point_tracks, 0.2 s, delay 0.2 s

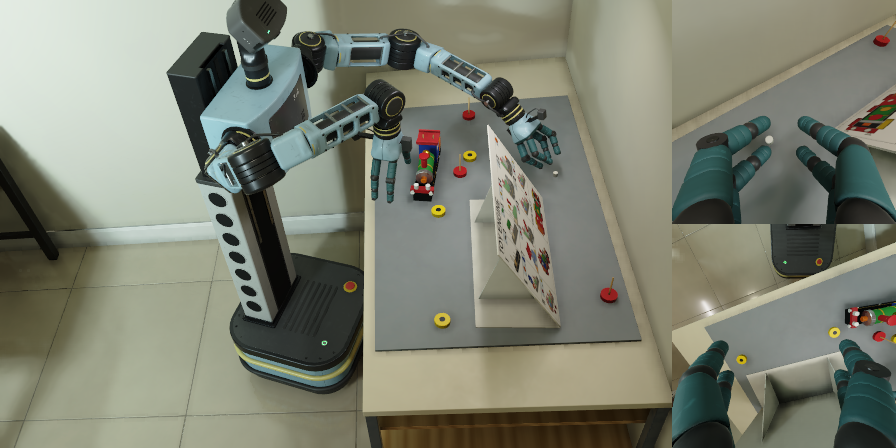R 128 -110 1654, 12 68 72, 36 -71 60, 112, tips 19 -66 131, 19 66 131, -19 66 131, -19 -66 131. L 569 -180 1931, 65 75 12, -62 62 -48, 27, tips 19 22 131, 19 -22 131, -19 -22 131, -19 22 131. Base. Camera 2213, -13 -68 -72
0: (386.8, 135.5, 1.567)
1: (381.2, 195.1, 1.614)
2: (399.3, 156.8, 1.693)
3: (0.019, -0.066, 0.131)
4: (0.019, 0.066, 0.131)
5: (-0.019, 0.066, 0.131)
6: (-0.019, -0.066, 0.131)
10: (519.0, 122.1, 1.917)
11: (542.3, 161.3, 1.920)
12: (550.7, 151.3, 1.943)
13: (0.019, 0.022, 0.131)
14: (0.019, -0.022, 0.131)
15: (-0.019, -0.022, 0.131)
16: (-0.019, 0.022, 0.131)
base: (0.000, 0.000, 0.000)

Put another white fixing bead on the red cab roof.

0: (386.8, 135.7, 1.567)
1: (381.2, 195.2, 1.614)
2: (399.3, 156.9, 1.693)
10: (530.1, 127.6, 1.930)
11: (556.0, 164.9, 1.930)
12: (563.4, 154.6, 1.954)
